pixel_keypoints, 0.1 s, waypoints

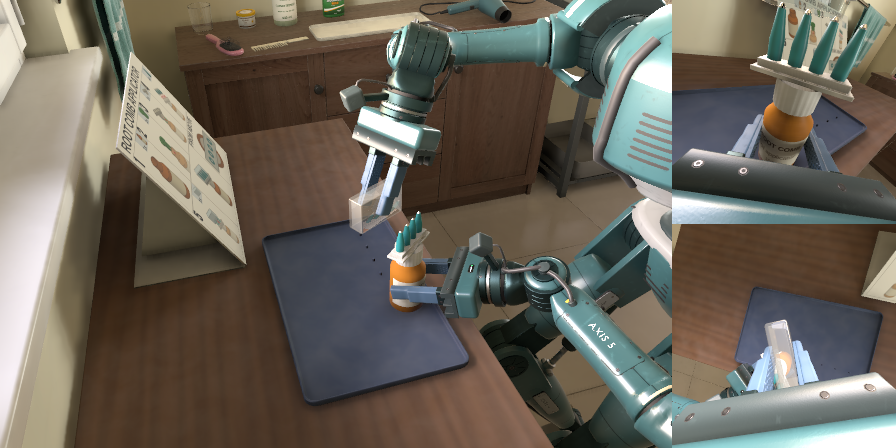R 55 -31 777, -26 91 31, -67 -40 63, 25. L 107 86 863, -89 1 46, 38 -56 73, 52. Base. Camera 637, -4 -80 -59

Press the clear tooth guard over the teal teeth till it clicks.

R589326492574459499561453475 L645587502574564500562605504
